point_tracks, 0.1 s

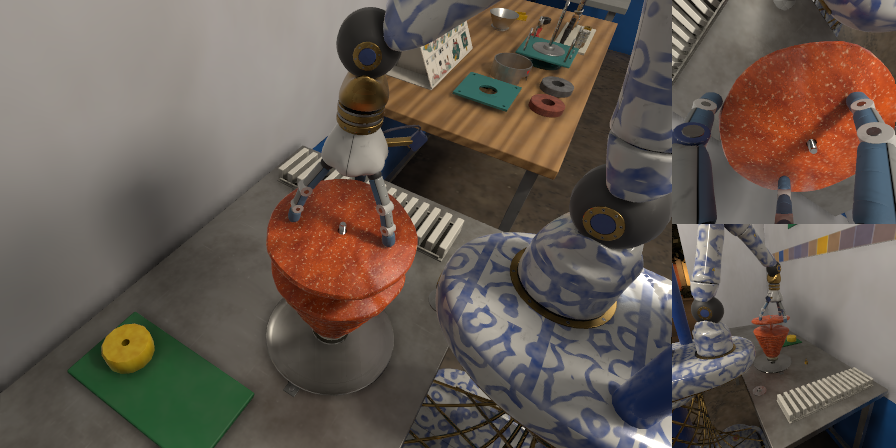R 18 -25 665, -8 71 70, -27 66 -70, 142, tips 0 -82 147, 72 41 147, -71 41 146. Base. Camera 767, 7 -70 -71
0: (355.6, 140.8, 0.581)
1: (359.3, 175.7, 0.722)
2: (332.1, 243.7, 0.609)
3: (0.000, -0.082, 0.147)
4: (0.072, 0.041, 0.147)
5: (-0.071, 0.041, 0.146)
base: (0.000, 0.000, 0.000)

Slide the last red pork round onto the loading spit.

0: (355.6, 142.2, 0.583)
1: (359.3, 176.4, 0.723)
2: (332.1, 244.7, 0.611)
3: (0.000, -0.082, 0.146)
4: (0.071, 0.041, 0.147)
5: (-0.071, 0.041, 0.147)
